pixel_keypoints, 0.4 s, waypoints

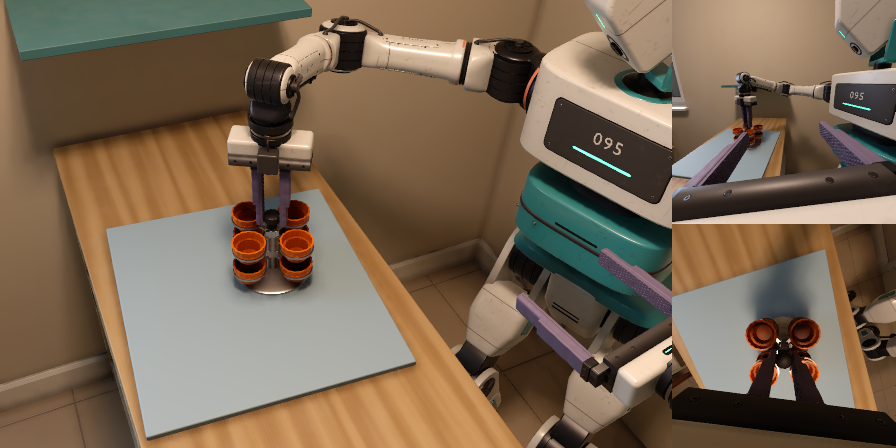R -109 -12 1172, -5 75 66, 100 8 -1, 28. L 296 75 880, -49 -54 68, 87 -39 31, 128. Camera 901, 5 -75 -66

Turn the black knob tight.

R435400499418484499453488499 L804678500772551500684623500
